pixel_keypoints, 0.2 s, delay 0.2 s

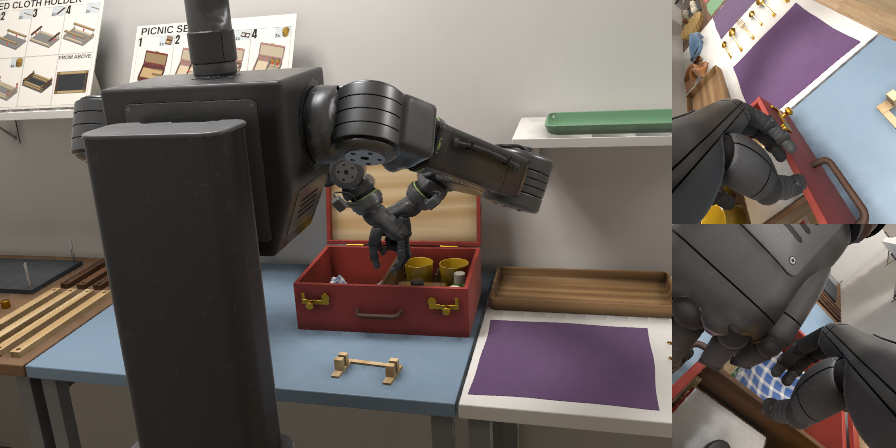R 115 53 1538, -1 95 32, -96 -10 26, 21, tips 13 23 104, 20 56 105, 5 56 105, -9 34 55, -18 33 50. L 98 80 1458, -9 94 34, -96 -17 23, 21, tips 13 -23 104, 20 -56 105, 5 -56 105, -8 -34 55, -18 -33 50. Base. Camera 1468, -8 -95 -29

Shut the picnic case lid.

R559438502569524499543517505t500492500i500508500m500508500r500500499l500500500 L537475497522562495551564495t500508500i500492500m500492500r500500500l500500500 B500500500
